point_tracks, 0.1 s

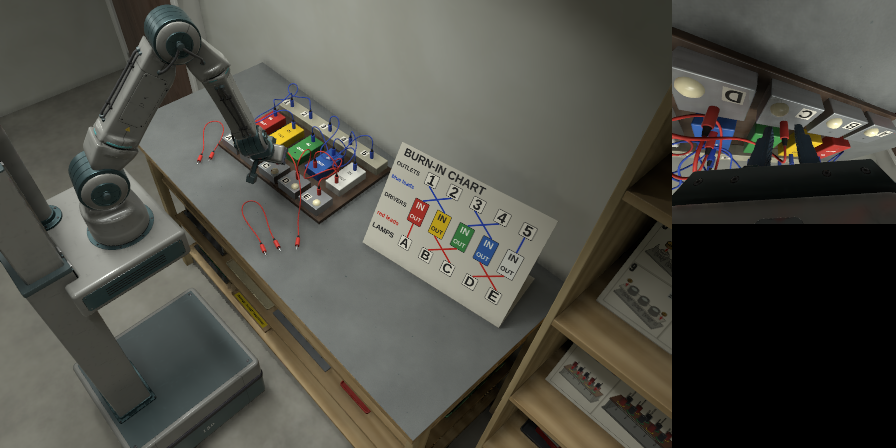R -180 -193 1618, 17 10 98, -96 -20 18, 28. Base. Camera 1164, -1 -66 -75
0: (262.7, 149.3, 1.500)
1: (282.3, 160.0, 1.613)
2: (267.2, 157.2, 1.622)
base: (0.000, 0.000, 0.000)

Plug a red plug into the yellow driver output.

0: (259.5, 144.9, 1.464)
1: (280.6, 156.5, 1.577)
2: (263.2, 153.4, 1.587)
